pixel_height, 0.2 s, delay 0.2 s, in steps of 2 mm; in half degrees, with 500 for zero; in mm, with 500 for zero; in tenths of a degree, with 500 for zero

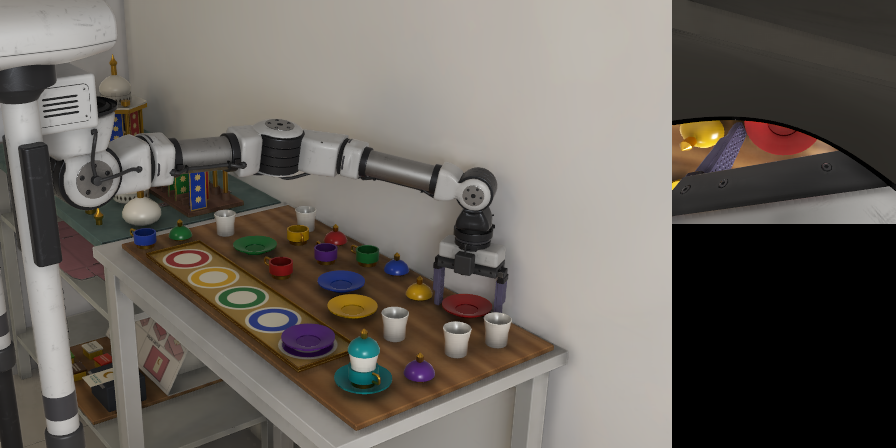R 249 768 1546, -1 100 0, 88 1 -48, 104. Base. Camera 1555, 0 37 93, 100 -1 0

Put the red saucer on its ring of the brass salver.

R467303394500500500480 B500500500
